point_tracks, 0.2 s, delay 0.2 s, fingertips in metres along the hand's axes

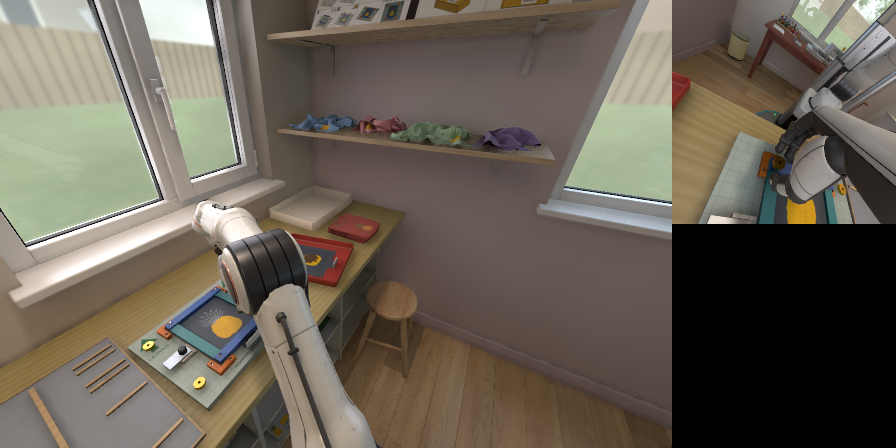R -220 246 761, 0 88 48, 75 32 -58, 37, tips 21 37 176, 34 95 178, 9 95 177, -14 58 91, -31 56 82. Base. Camera 1452, 0 -87 -49
0: (253.8, 274.7, 0.703)
1: (254.6, 301.7, 0.777)
2: (265.8, 311.4, 0.744)
3 thumb: (0.021, 0.037, 0.176)
4 index: (0.034, 0.095, 0.178)
5 middle: (0.009, 0.095, 0.177)
6 ring: (-0.014, 0.058, 0.091)
7 little: (-0.031, 0.056, 0.082)
base: (0.000, 0.000, 0.000)

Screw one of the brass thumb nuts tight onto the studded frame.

0: (253.8, 274.6, 0.703)
1: (251.6, 304.6, 0.767)
2: (268.9, 308.2, 0.754)
3 thumb: (0.022, 0.037, 0.176)
4 index: (0.034, 0.096, 0.178)
6 ring: (-0.014, 0.057, 0.094)
7 little: (-0.030, 0.056, 0.084)
